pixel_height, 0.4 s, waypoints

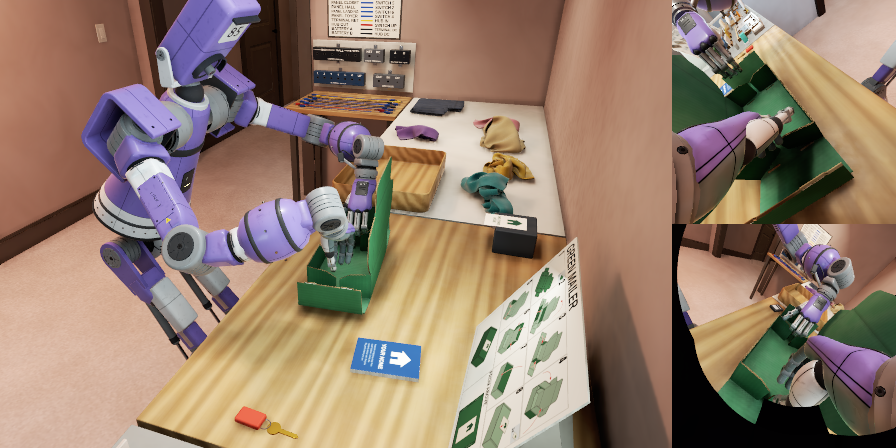R -6 592 945, 2 100 4, 25 -4 97, 16, tips 15 31 124, 21 62 125, 4 62 125, -13 63 122. L 62 638 1223, 8 97 22, 25 -23 94, 0, tips 64 -96 80, 23 -80 105, 5 -84 111, -13 -78 105. Base. Camera 701, 0 46 89, 100 1 0

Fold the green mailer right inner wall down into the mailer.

R330275125525511484500t500501500m500501500r500500500 L358226051505498501500t500500500i501498501m500500500r498500503 B500500500
